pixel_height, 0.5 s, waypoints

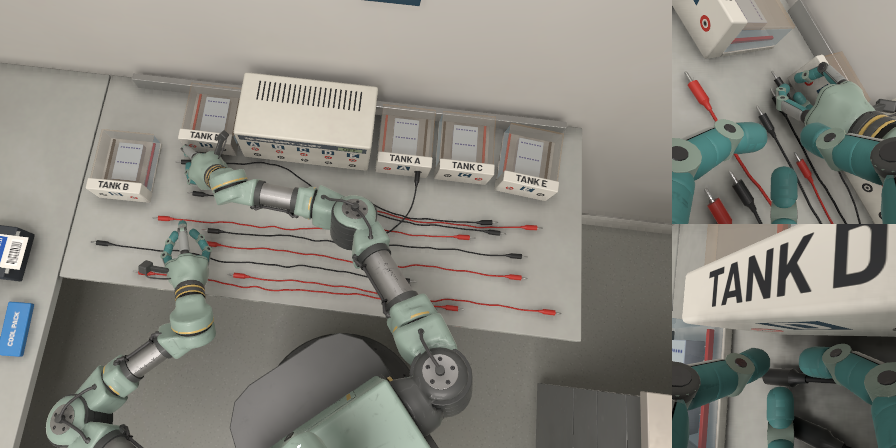R -362 1216 482, -56 64 53, 46 77 -45, 22, tips 0 -19 146, 17 10 147, -16 7 146. L -339 1112 267, -26 41 88, 11 -89 44, 26, tips 0 21 147, 18 -11 147, -18 -11 146. Base. Camera 1242, 0 97 25, 100 0 0

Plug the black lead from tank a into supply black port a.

R192158018500500499478t500508498i490494497m508498499 L183231130500500500501t500500500i501500499m499500500 B500500500
